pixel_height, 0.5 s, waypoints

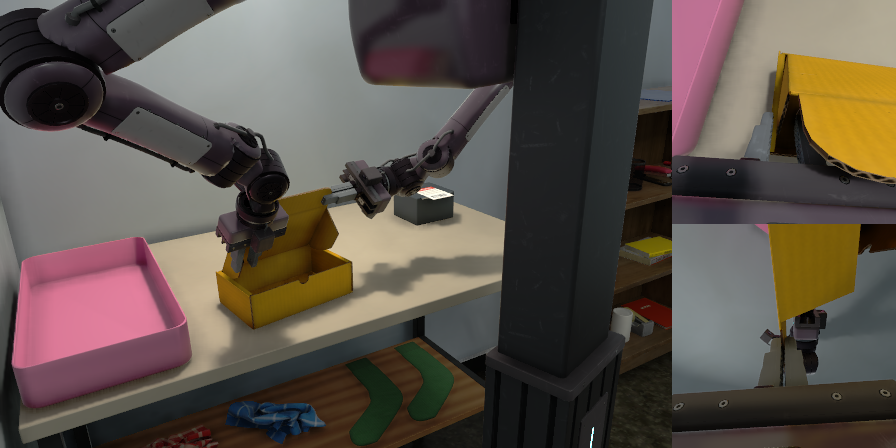R -32 300 1009, -81 0 -59, 47 59 -65, 2. L -182 381 894, -30 86 41, 79 -2 62, 22. Base. Camera 500, -2 33 94, 100 5 0

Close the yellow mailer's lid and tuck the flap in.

R325196199500500500502 L241253145500500500500 B500500500
